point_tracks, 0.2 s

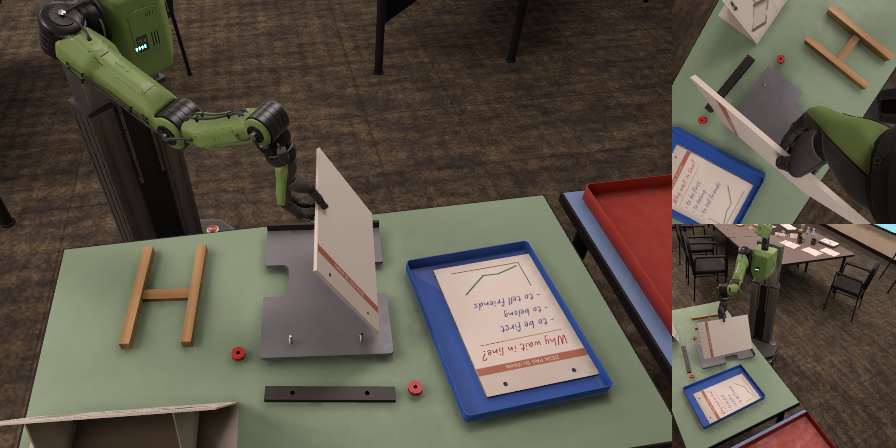R -32 -37 1266, 82 40 41, -57 67 48, 5, tips 15 42 123, 20 63 123, 3 62 124, -12 58 121. Base. Camera 1170, -1 -70 -71
0: (271.5, 181.4, 1.217)
1: (323.4, 201.8, 1.260)
2: (316.9, 209.8, 1.272)
3: (0.015, 0.042, 0.123)
4: (0.020, 0.063, 0.123)
5: (0.003, 0.062, 0.124)
6: (-0.012, 0.058, 0.121)
base: (0.000, 0.000, 0.000)

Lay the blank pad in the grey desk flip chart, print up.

0: (271.1, 180.4, 1.219)
1: (322.6, 201.0, 1.262)
2: (317.5, 207.5, 1.272)
3: (0.015, 0.063, 0.113)
4: (0.021, 0.055, 0.121)
5: (0.005, 0.051, 0.119)
6: (-0.012, 0.056, 0.120)
